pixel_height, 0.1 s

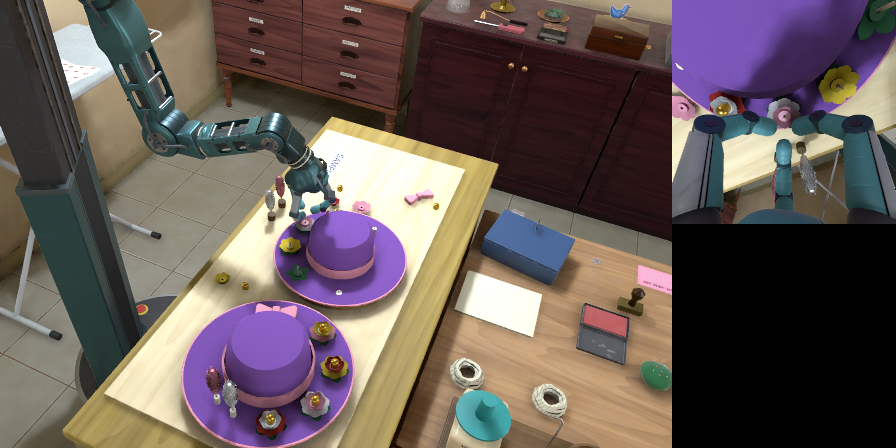R -25 914 1028, 0 100 0, -100 0 -10, 20, tips 0 -18 136, 16 9 137, -16 9 137. Base. Camera 1001, 4 68 74, 100 -5 0

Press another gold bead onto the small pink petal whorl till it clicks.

R306211086500498500499t500501500i500500500m501500500 B500500500
